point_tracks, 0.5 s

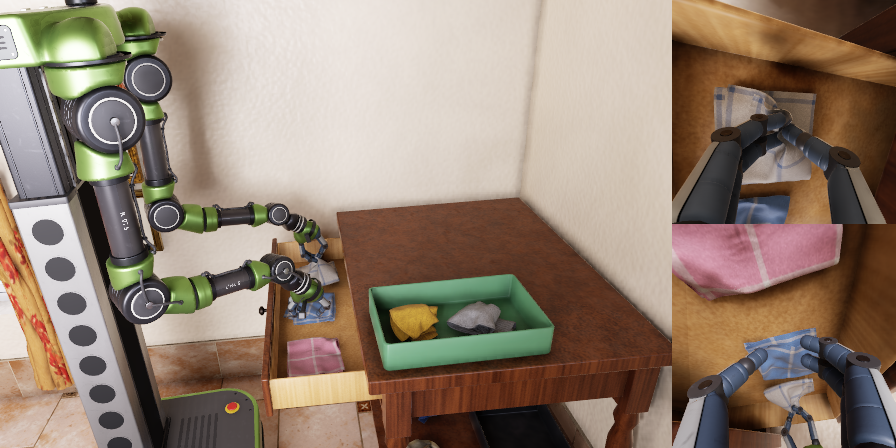R -77 255 1459, 2 63 78, -100 -1 4, 36, tips 0 -27 146, 12 26 146, -12 26 146. L -67 114 1756, 27 75 60, 95 -32 -3, 0, tips 0 7 143, 12 -7 145, -12 -7 145. Base. Camera 1542, -5 -90 -43
0: (305.7, 289.4, 1.366)
1: (318.1, 311.4, 1.458)
2: (298.9, 311.0, 1.460)
3: (0.000, -0.027, 0.146)
4: (0.012, 0.026, 0.146)
5: (-0.012, 0.026, 0.146)
10: (305.2, 229.9, 1.684)
11: (318.4, 254.8, 1.756)
12: (313.0, 256.6, 1.756)
13: (0.000, 0.007, 0.143)
14: (0.012, -0.007, 0.145)
15: (-0.012, -0.007, 0.145)
base: (0.000, 0.000, 0.000)

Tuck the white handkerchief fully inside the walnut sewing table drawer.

0: (305.7, 289.4, 1.366)
1: (318.2, 311.4, 1.458)
2: (298.8, 311.0, 1.460)
10: (303.2, 230.4, 1.685)
11: (319.8, 253.9, 1.755)
12: (314.6, 256.1, 1.757)
13: (0.000, 0.002, 0.141)
14: (0.012, -0.002, 0.144)
15: (-0.012, -0.002, 0.143)
